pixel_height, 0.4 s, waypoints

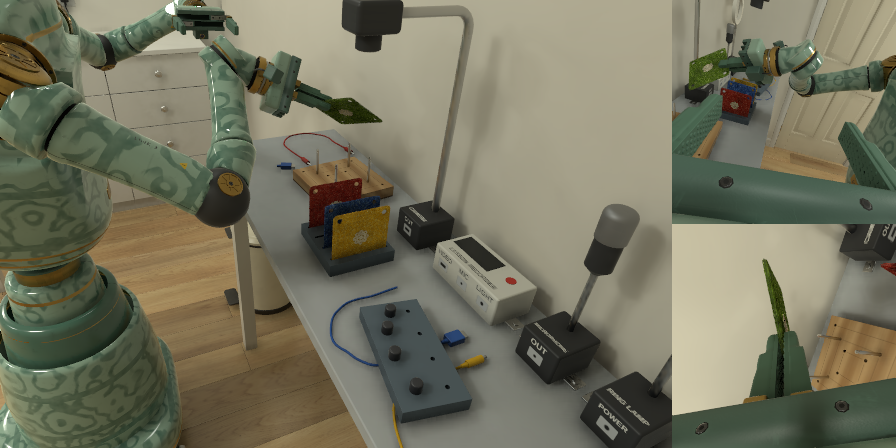R -11 315 917, 89 40 20, -20 75 -63, 3. L -284 230 1144, 44 7 -90, -89 -7 -44, 110. Base. Camera 558, 2 55 83, 100 -4 0

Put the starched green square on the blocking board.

R321125169544520481497 L208028329 B500500500
